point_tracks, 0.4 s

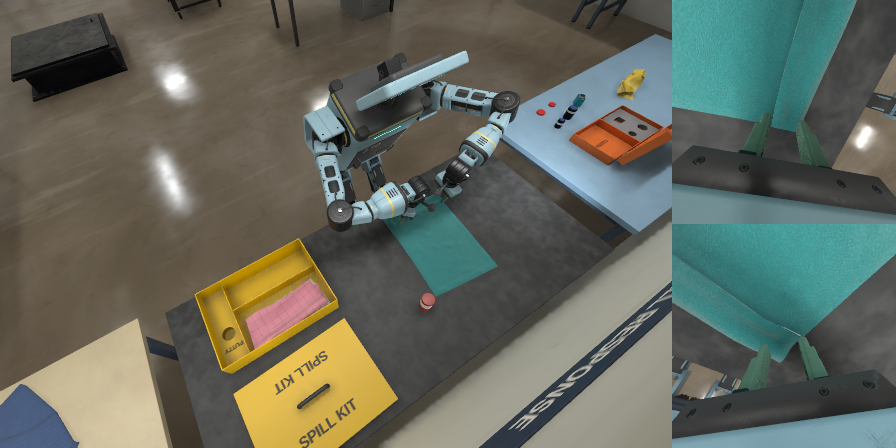R 284 -28 1295, -10 51 85, -17 84 -52, 40. L 465 -124 1345, -2 40 91, -51 -79 34, 37. Base. Camera 1973, -6 -53 -85
0: (409.7, 200.6, 1.192)
1: (401.4, 211.0, 1.310)
2: (400.6, 222.4, 1.279)
10: (448.8, 180.9, 1.235)
11: (434.9, 190.4, 1.354)
12: (442.9, 200.1, 1.335)
base: (0.000, 0.000, 0.000)

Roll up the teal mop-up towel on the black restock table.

0: (407.0, 195.1, 1.199)
1: (399.3, 207.8, 1.314)
2: (402.6, 218.8, 1.280)
10: (443.3, 176.5, 1.240)
11: (431.6, 188.8, 1.357)
12: (440.5, 198.1, 1.330)
